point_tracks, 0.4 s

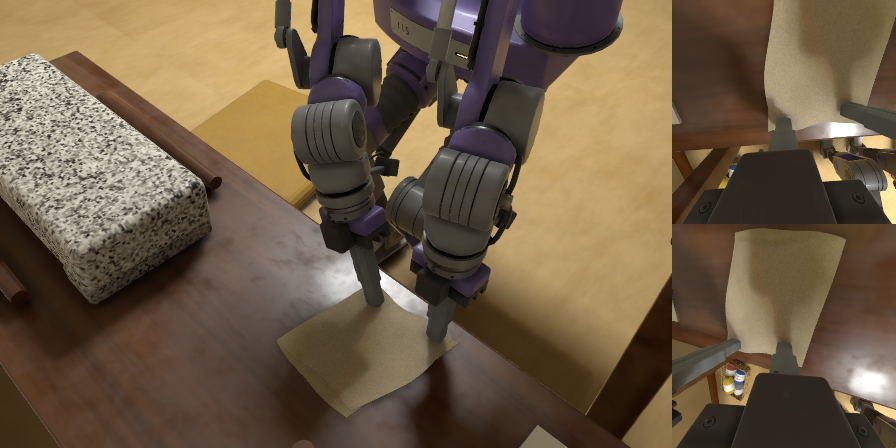R 50 95 806, 24 83 50, -67 -23 71, 0. L 127 134 768, 0 70 71, -71 -50 50, 0. Camera 657, 0 -70 -71
0: (352.4, 218.8, 0.746)
1: (378.4, 297.0, 0.799)
2: (367.6, 292.2, 0.813)
10: (448.6, 266.9, 0.682)
11: (429.6, 324.4, 0.772)
12: (442.2, 333.8, 0.763)

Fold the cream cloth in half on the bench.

0: (351.5, 221.2, 0.749)
1: (377.5, 298.9, 0.802)
2: (366.8, 294.1, 0.816)
10: (453.1, 272.3, 0.683)
11: (433.6, 329.1, 0.773)
12: (446.2, 338.4, 0.763)
